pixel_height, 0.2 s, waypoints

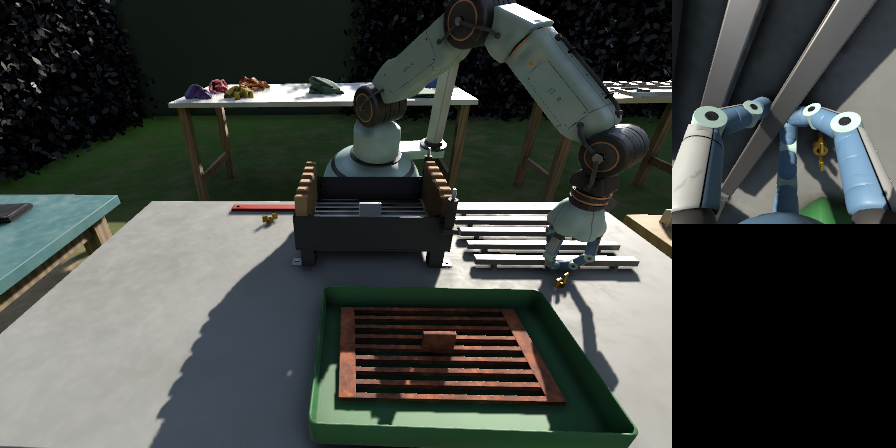R 450 435 580, 1 99 14, -5 14 -99, 11, tips 0 -21 146, 7 8 142, -4 8 142. Base. Camera 451, -1 50 87, 100 2 0

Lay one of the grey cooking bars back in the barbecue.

R556256027500500500498t500528484i480484484m520483482 B500500500
